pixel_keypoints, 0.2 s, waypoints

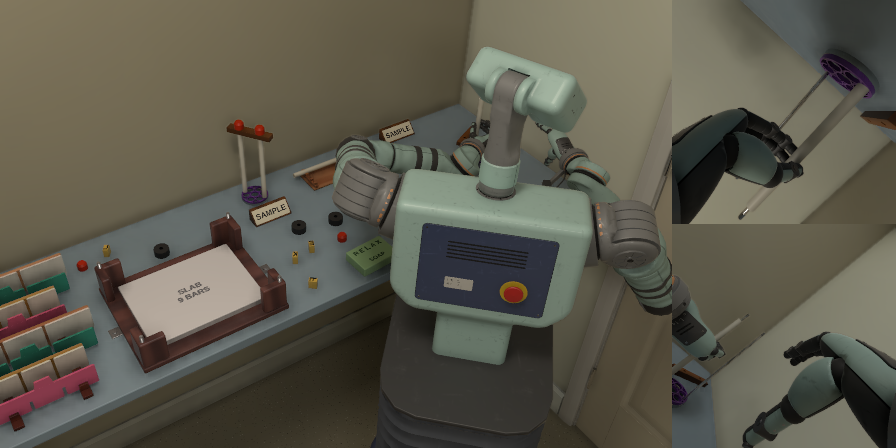R 507 -198 1840, -12 -5 99, -19 -98 -7, 81, tips 13 -10 103, 18 89 104, 3 90 105. L 373 -258 1978, -15 -68 71, -99 8 -13, 8, tips 13 -30 105, 20 -50 105, 6 -50 106. Base. Camera 1221, 0 -75 -66

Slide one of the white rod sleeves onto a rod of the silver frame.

R726373500 L654394500636352500644351500t500500500m500500500 B500500500
